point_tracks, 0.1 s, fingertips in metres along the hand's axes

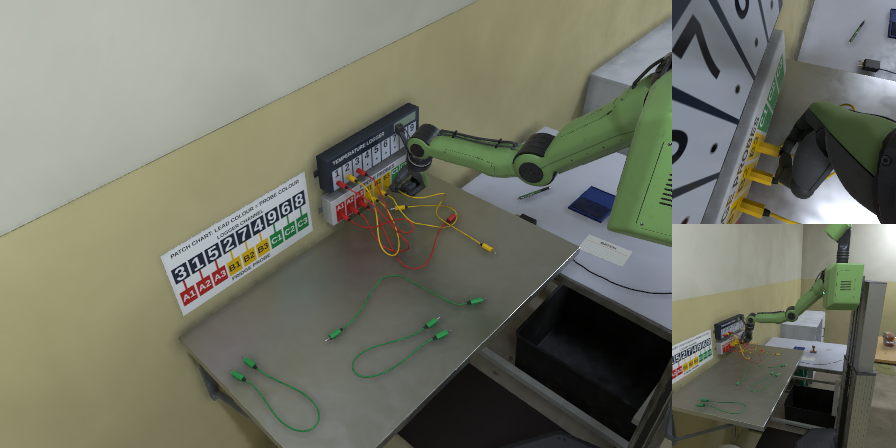R 160 -83 1563, -61 63 48, 66 6 75, 0, tips 17 39 105, 19 52 107, 7 45 63, -10 43 56. Base. Camera 1030, -8 -76 -65
0: (423.2, 162.9, 1.506)
1: (391.2, 192.3, 1.556)
2: (395.5, 193.1, 1.571)
3 thumb: (0.017, 0.039, 0.105)
4 index: (0.019, 0.052, 0.107)
5 middle: (0.007, 0.045, 0.063)
6 ring: (-0.010, 0.043, 0.056)
base: (0.000, 0.000, 0.000)

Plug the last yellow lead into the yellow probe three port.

0: (423.5, 163.4, 1.504)
1: (391.5, 192.9, 1.554)
2: (395.8, 193.7, 1.569)
3 thumb: (0.021, 0.057, 0.093)
4 index: (0.023, 0.035, 0.094)
5 middle: (0.007, 0.045, 0.064)
6 ring: (-0.010, 0.042, 0.057)
